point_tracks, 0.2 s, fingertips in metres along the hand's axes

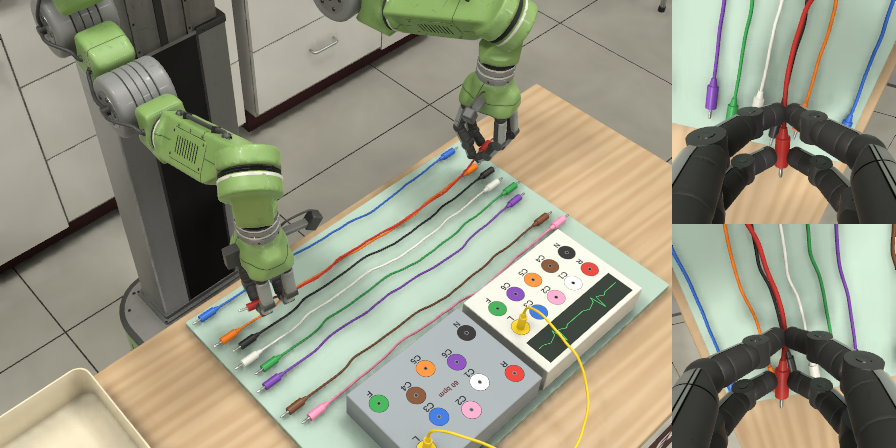R -96 103 1234, 4 65 76, 49 65 -58, 0, tips 18 -5 147, 18 7 148, -18 9 147, -18 -13 147. L 244 -129 1435, -1 68 73, -83 -42 38, 0, tips 19 7 148, 18 -6 148, -18 -12 147, -18 10 147. Base. Camera 1082, -1 -67 -75
0: (259.6, 241.9, 1.142)
1: (265.2, 289.4, 1.240)
2: (271.5, 299.1, 1.228)
3 thumb: (0.018, -0.005, 0.147)
4 index: (0.018, 0.007, 0.148)
5 middle: (-0.018, 0.009, 0.147)
6 ring: (-0.018, -0.013, 0.147)
10: (490.8, 89.0, 1.348)
11: (475.0, 143.8, 1.439)
12: (485.6, 148.4, 1.432)
13 thumb: (0.019, 0.007, 0.148)
14 index: (0.018, -0.006, 0.148)
15 middle: (-0.018, -0.012, 0.147)
16 ring: (-0.018, 0.010, 0.147)
base: (0.000, 0.000, 0.000)

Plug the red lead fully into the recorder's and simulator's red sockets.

0: (285.5, 244.3, 1.103)
1: (296.1, 292.0, 1.201)
2: (300.2, 303.1, 1.188)
3 thumb: (0.018, 0.004, 0.144)
4 index: (0.018, -0.006, 0.142)
5 middle: (-0.018, -0.002, 0.142)
6 ring: (-0.018, -0.001, 0.142)
10: (513.4, 86.1, 1.309)
11: (494.8, 146.6, 1.393)
12: (506.8, 149.7, 1.388)
13 thumb: (0.019, -0.003, 0.143)
14 index: (0.018, 0.007, 0.142)
15 middle: (-0.018, -0.002, 0.143)
16 ring: (-0.018, -0.001, 0.143)
